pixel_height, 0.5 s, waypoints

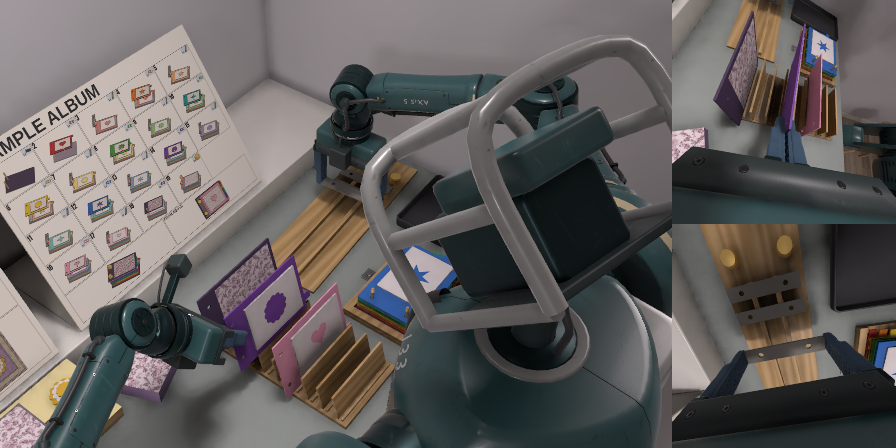R 26 970 1070, -1 100 1, 85 2 -53, 104. L -138 926 713, 54 69 47, 78 -21 -59, 2. Base. Camera 1037, 0 70 71, 100 0 0

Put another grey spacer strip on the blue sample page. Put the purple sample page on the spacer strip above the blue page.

R363221091499505499492 L185304197494498493498 B500500500
